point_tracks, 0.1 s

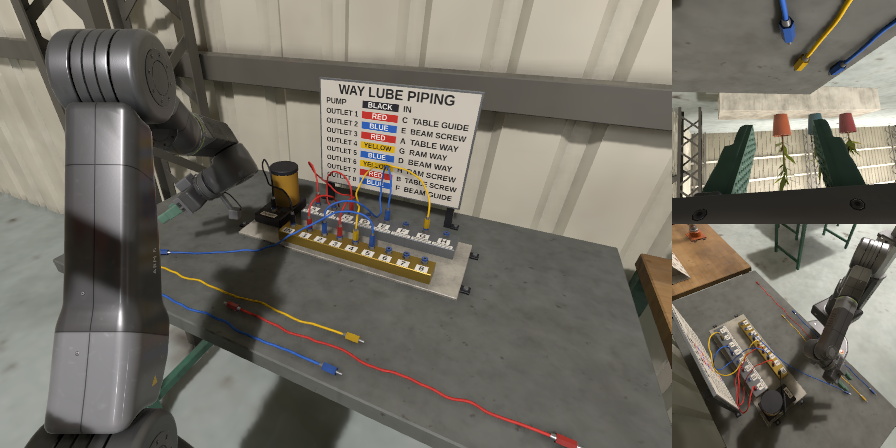R -404 -29 861, -83 44 35, -8 52 -85, 44. Base. Camera 1356, 0 -85 -53
0: (203.1, 187.8, 0.819)
1: (174.9, 204.9, 0.888)
2: (162.2, 218.0, 0.834)
base: (0.000, 0.000, 0.000)

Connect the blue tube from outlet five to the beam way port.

0: (201.0, 194.7, 0.827)
1: (171.2, 213.5, 0.888)
2: (162.8, 222.8, 0.850)
